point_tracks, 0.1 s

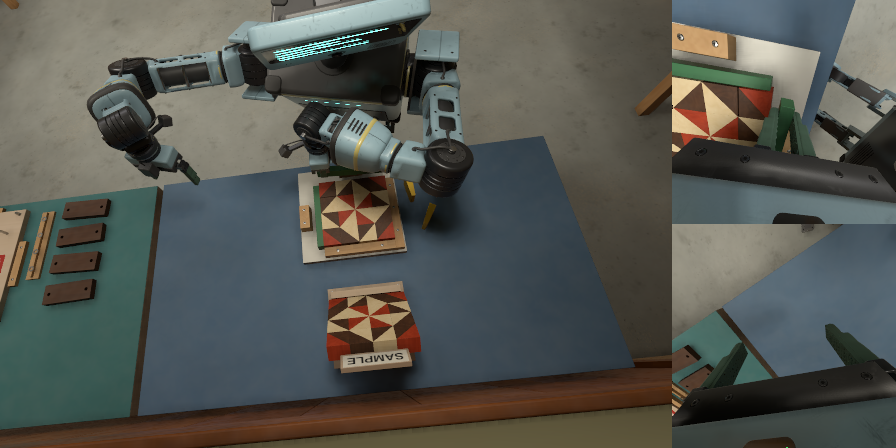R -427 -125 928, 9 37 92, 98 15 -16, 110. L -34 -153 991, 9 37 92, -4 -93 38, 17. Base. Camera 937, -9 -38 -92
0: (147.3, 150.6, 0.817)
1: (151.9, 173.0, 0.938)
2: (196.3, 179.2, 0.918)
10: (317.2, 144.2, 0.880)
11: (322.7, 163.1, 0.998)
12: (323.1, 174.5, 0.984)
base: (0.000, 0.000, 0.000)

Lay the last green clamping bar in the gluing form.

0: (147.3, 150.7, 0.817)
1: (152.0, 173.1, 0.938)
2: (196.3, 179.3, 0.918)
10: (318.2, 146.9, 0.898)
11: (324.3, 168.4, 1.012)
12: (324.4, 174.4, 1.004)
